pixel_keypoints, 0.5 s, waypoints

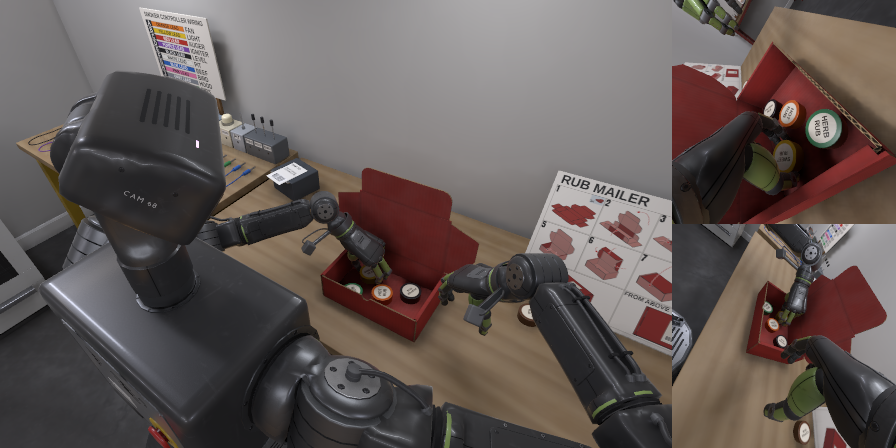R 247 170 786, 15 72 67, -55 -51 67, 75, tips 15 2 125, 24 92 125, 6 92 126, -10 40 66, -21 40 59. L 87 126 1055, 20 62 76, -81 -34 48, 45, tips 14 -15 124, 24 -74 125, 6 -76 125, -10 -43 55, -22 -42 51. Base. Camera 797, -6 -77 -64

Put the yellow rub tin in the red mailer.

R641566511654651510618603509t500500500i500501500r500500500l500500500 L526534501525567498541579505t501486498i499507499m500507498r500501500l500500500 B500500500
